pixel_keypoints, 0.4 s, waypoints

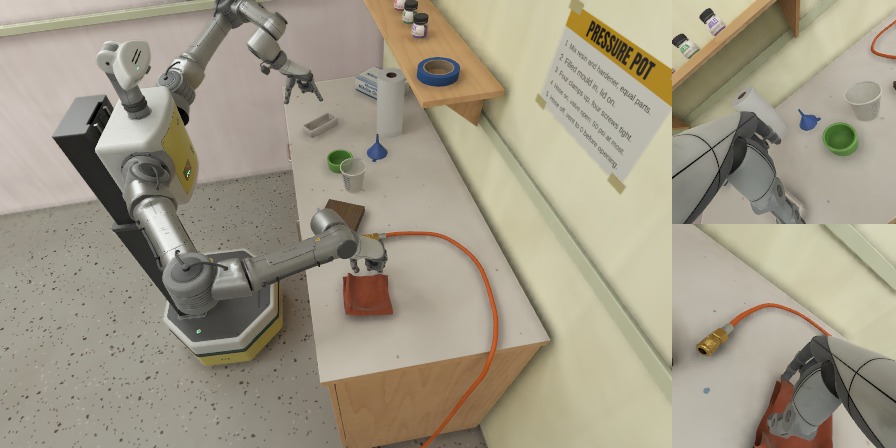R 93 124 1122, 2 66 75, 100 -7 4, 32, tips 13 18 134, 16 84 135, 7 47 80, -11 44 71. L -115 -442 1396, 7 65 76, -99 12 -1, 74, tips 9 10 133, 16 -112 134, 7 -47 80, -11 -43 71. Camera 984, -7 -65 -76

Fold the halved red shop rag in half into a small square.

R533527505521567505542564505t500499500m500500500r500500500 L462266500455316500479312500t500499500i500501500m500500499r500500500
